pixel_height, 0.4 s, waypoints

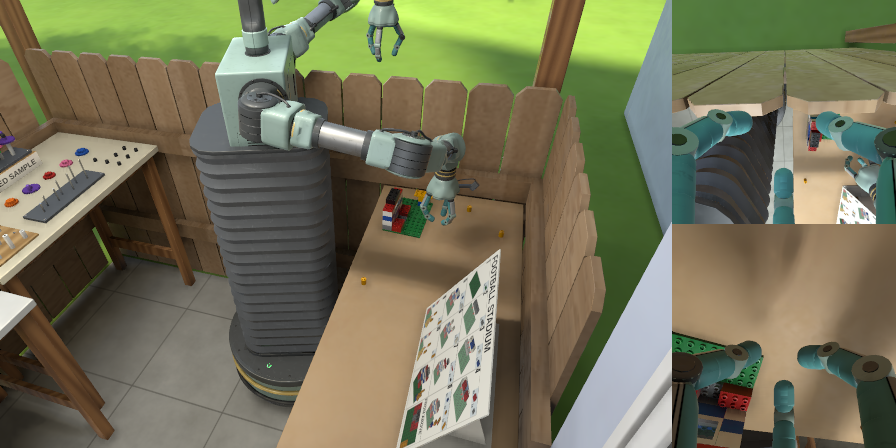R 275 907 1107, -1 100 -5, -54 -5 -84, 33, tips 0 -29 145, 18 11 144, -19 11 145. L 125 537 1507, -1 100 0, 98 1 18, 60, tips 0 38 146, 33 -19 147, -33 -19 147. Base. Camera 1014, -3 64 77, 100 5 0

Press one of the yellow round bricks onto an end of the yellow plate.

R451261077494521500506t500502502i506503503m495503502 L382052477500500500501t500499500i500500499m500500500 B500500500
